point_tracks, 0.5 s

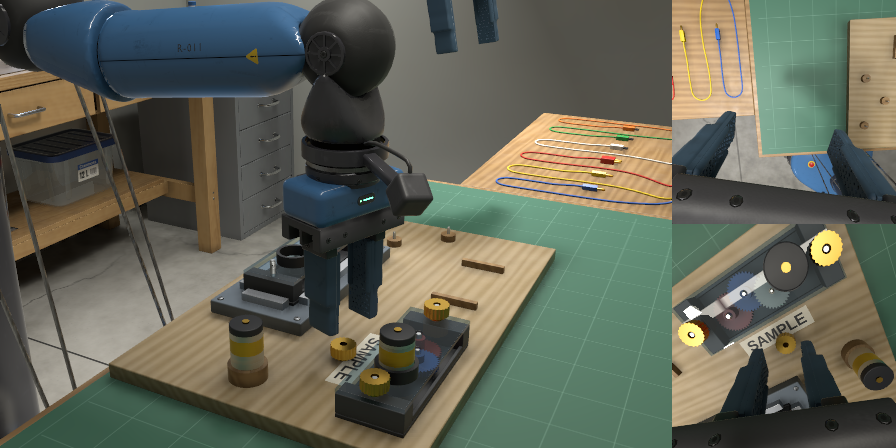R 7 73 652, 0 93 37, -74 24 -63, 35. L 178 -250 1015, 17 95 25, -66 30 -69, 94. Base. Camera 370, 0 -93 -37
0: (343.9, 175.9, 0.608)
1: (365.7, 297.9, 0.669)
2: (318.8, 318.0, 0.635)
10: (454.7, -55.0, 0.985)
11: (443.0, 43.5, 0.976)
12: (488.6, 32.5, 1.054)
base: (0.000, 0.000, 0.000)

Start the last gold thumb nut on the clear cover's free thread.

0: (344.6, 183.5, 0.606)
1: (364.2, 304.1, 0.669)
2: (321.7, 326.9, 0.631)
10: (454.7, -55.0, 0.986)
11: (443.1, 43.5, 0.976)
12: (488.6, 32.6, 1.055)
